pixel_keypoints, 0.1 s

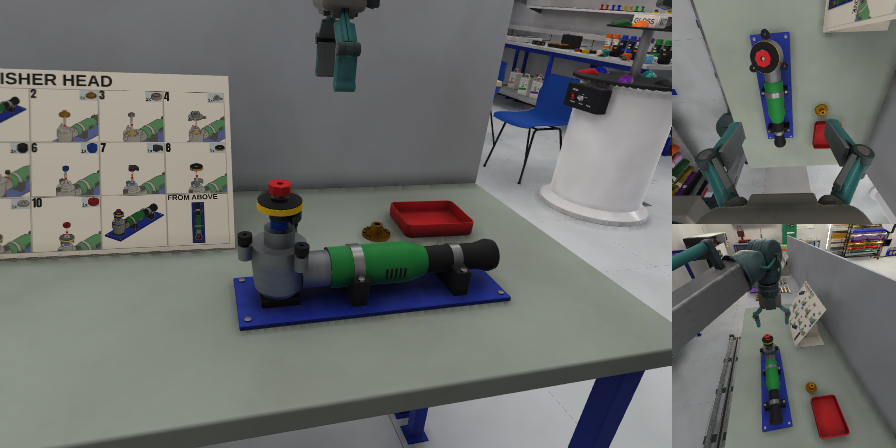R -3 -179 595, -7 90 44, -23 -44 87, 96. Base. Camera 403, 7 -90 -44

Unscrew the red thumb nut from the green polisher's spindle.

R495143492486306522493290468
